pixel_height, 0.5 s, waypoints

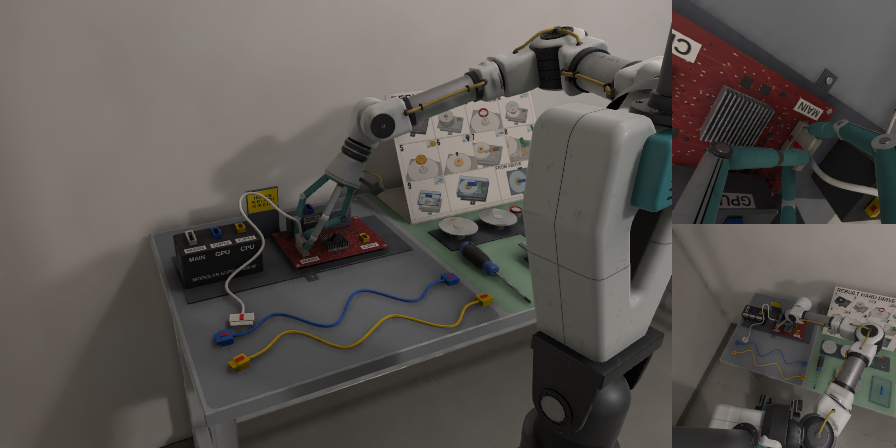R -49 568 1001, -43 89 -19, -79 -46 -40, 45, tips 0 22 185, 26 21 201, -24 20 201. Base. Camera 607, 0 47 89, 100 -1 0

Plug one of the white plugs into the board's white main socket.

R312245026500500498483t500497502i480490496m518493496 B500500500
